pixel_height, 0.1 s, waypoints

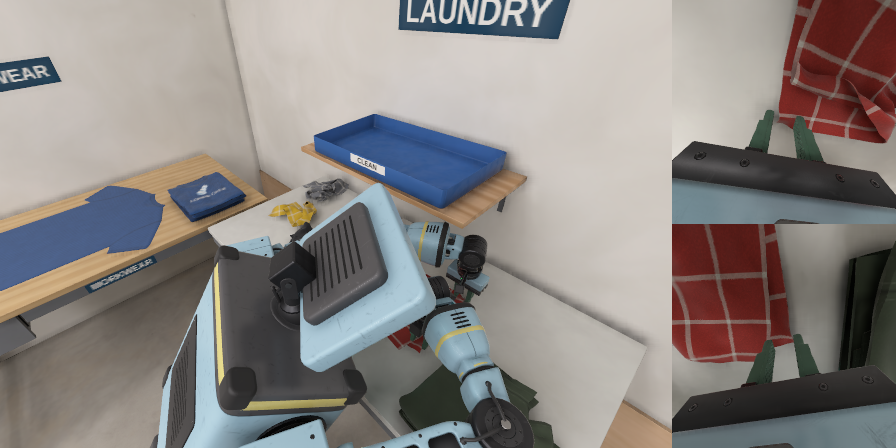R 190 824 549, -3 100 3, 71 4 -70, 27. L 359 831 708, 5 99 9, -68 -3 73, 29. Base. Camera 860, -3 59 80, 100 6 0

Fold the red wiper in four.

R419344019500499499500 L463295018500500499500 B500500500
